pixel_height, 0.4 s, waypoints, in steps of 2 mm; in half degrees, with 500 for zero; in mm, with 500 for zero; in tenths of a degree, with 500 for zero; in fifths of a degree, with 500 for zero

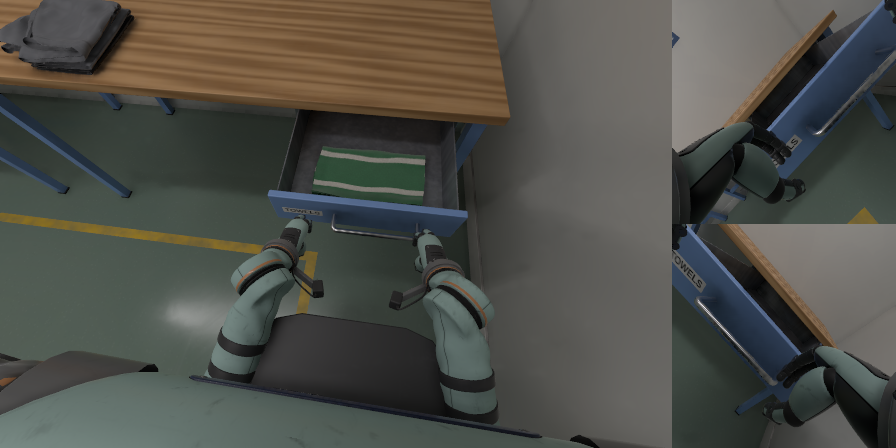R 159 551 185, 2 98 20, 10 -20 97, 30, tips 12 18 104, 17 61 105, 4 61 105. L -82 551 220, 4 98 20, -16 21 -96, 31, tips 12 -17 104, 17 -61 105, 3 -61 105. Base. Head 8 55. Camera 1302, -2 91 42, 100 2 0

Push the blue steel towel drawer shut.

R413248375514499499492t501509499i500495499m500497500 L304239375t500500500i500500500m500501500 B500500500
